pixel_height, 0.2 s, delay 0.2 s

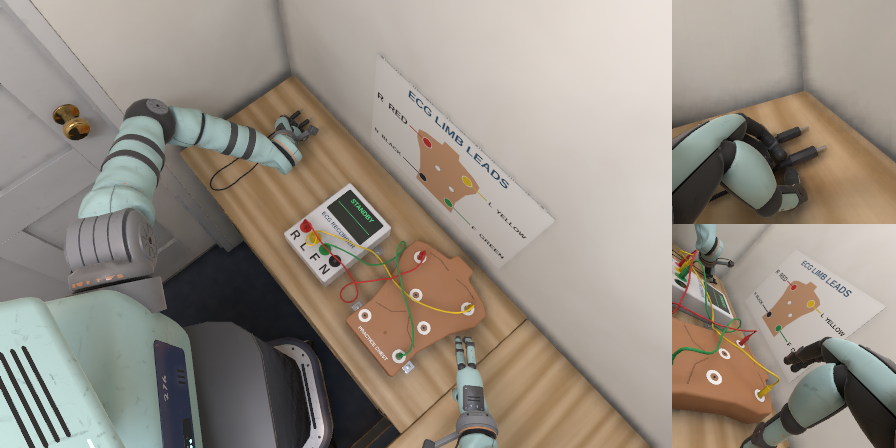R 197 914 46, 4 91 42, 9 -42 90, 81, tips 13 -10 103, 18 89 104, 3 90 105. L -130 1058 649, 45 81 38, 65 0 -76, 7, tips 16 -26 91, 15 -53 91, 6 -37 62. Base. Camera 1056, -3 94 34, 100 3 0

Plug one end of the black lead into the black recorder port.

R457365143t500500500i500500500m500500500 L299128000500500500494t499497500i500507500m500500500 B500500500
